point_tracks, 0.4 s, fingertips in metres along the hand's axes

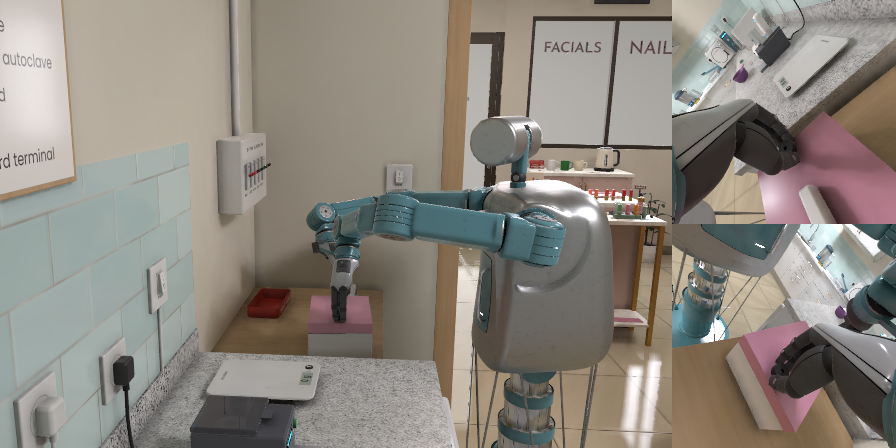R 12 188 1705, -1 98 18, 43 17 -89, 17, tips 16 32 124, 21 65 125, 3 64 125. L 8 225 1525, -1 98 20, 5 -20 98, 17, tips 16 -31 124, 21 -62 125, 4 -64 125. Base. Camera 1508, 1 -98 -20
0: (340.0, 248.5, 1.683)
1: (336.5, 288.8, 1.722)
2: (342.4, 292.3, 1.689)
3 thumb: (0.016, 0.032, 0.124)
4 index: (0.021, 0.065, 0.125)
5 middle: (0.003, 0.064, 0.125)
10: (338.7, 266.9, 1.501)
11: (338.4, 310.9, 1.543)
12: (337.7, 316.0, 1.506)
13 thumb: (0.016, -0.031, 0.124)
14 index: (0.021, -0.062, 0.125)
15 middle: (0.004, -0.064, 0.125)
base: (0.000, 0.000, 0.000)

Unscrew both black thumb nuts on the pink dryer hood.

0: (339.6, 248.3, 1.681)
1: (336.6, 289.3, 1.712)
2: (342.2, 291.1, 1.696)
3 thumb: (0.016, 0.052, 0.116)
4 index: (0.020, 0.051, 0.120)
5 middle: (0.004, 0.056, 0.122)
10: (338.8, 266.9, 1.499)
11: (337.0, 311.9, 1.534)
12: (339.5, 315.0, 1.512)
13 thumb: (0.018, -0.050, 0.117)
14 index: (0.020, -0.052, 0.121)
15 middle: (0.005, -0.058, 0.122)
